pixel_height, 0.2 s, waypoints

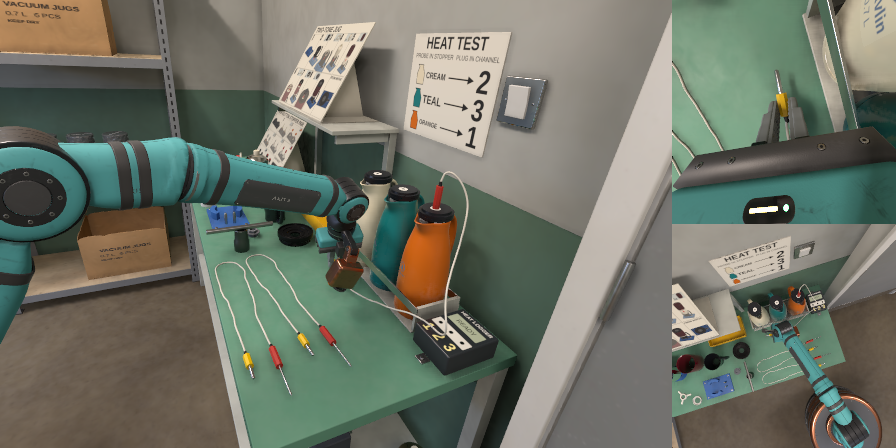R 25 514 834, -6 94 34, 95 -4 29, 13. Camera 552, 2 43 90, 100 -5 0

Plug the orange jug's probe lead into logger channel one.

R330254069512483491487
